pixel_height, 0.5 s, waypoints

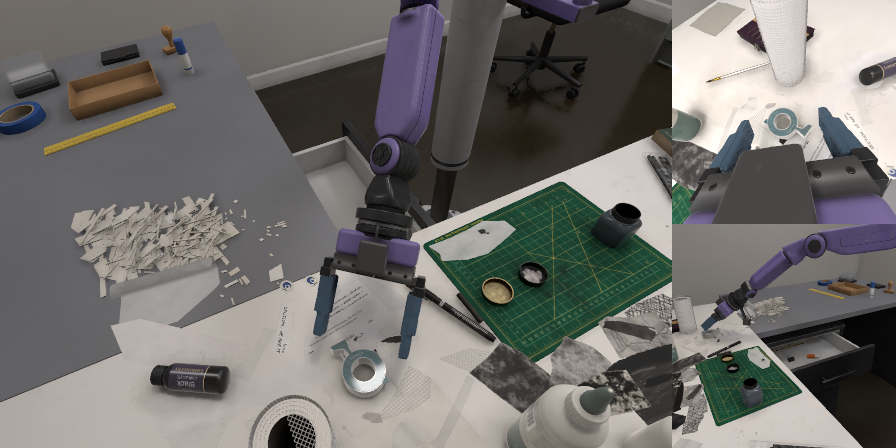R -2 437 201, -24 62 -75, -95 1 31, 94. Camera 691, -6 75 66, 100 8 0

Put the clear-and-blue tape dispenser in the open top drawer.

R357362210499503501500
